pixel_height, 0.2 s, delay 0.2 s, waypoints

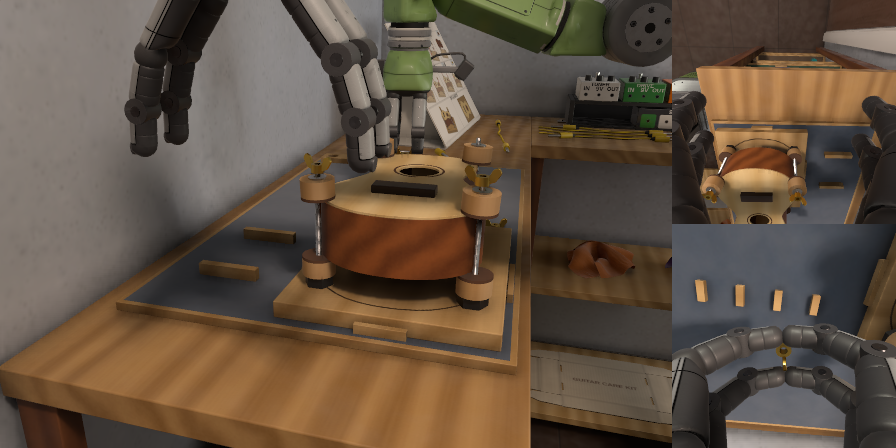R 101 201 852, 0 100 1, -15 1 -99, 0, tips 18 -7 130, 18 6 130, -18 7 130, -18 -7 131. L -48 73 361, 0 100 0, -95 0 30, 126, tips 18 71 147, 18 -71 147, -18 -71 147, -18 71 147. Base. Camera 293, 0 34 94, 100 0 0

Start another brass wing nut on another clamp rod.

R401140122500404499500t500505497i500493495m500492495r500508495 L259134220500500500499t500500500i500500500m500500500r500499500 B500500500
